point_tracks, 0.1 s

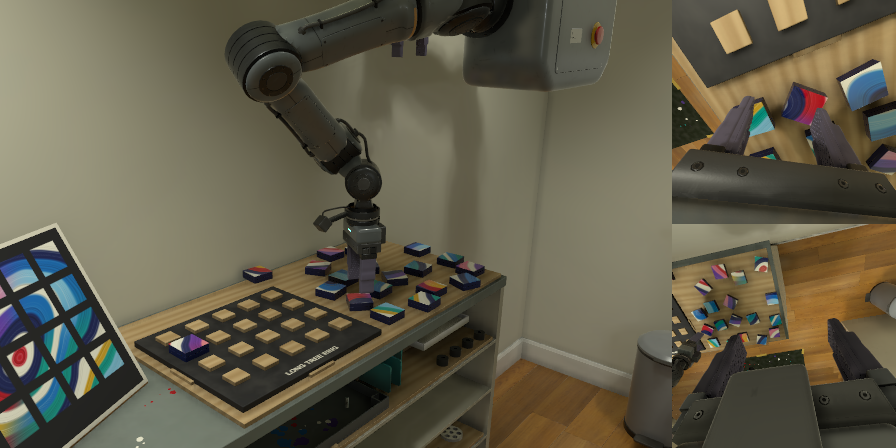R 186 -436 1586, -1 95 31, 66 -22 71, 94. L 49 113 1270, -1 95 30, -29 -29 91, 64. Base. Camera 577, 1 -95 -31
0: (410.7, 0.2, 1.549)
1: (395.2, 51.3, 1.545)
2: (421.4, 50.0, 1.626)
10: (360.9, 222.1, 1.233)
11: (352.9, 271.1, 1.308)
12: (366.4, 286.7, 1.231)
base: (0.000, 0.000, 0.000)

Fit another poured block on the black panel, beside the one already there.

0: (410.8, 0.2, 1.549)
1: (395.2, 51.2, 1.545)
2: (421.5, 50.0, 1.627)
10: (386.0, 218.7, 1.265)
11: (373.7, 267.1, 1.337)
12: (394.7, 281.2, 1.265)
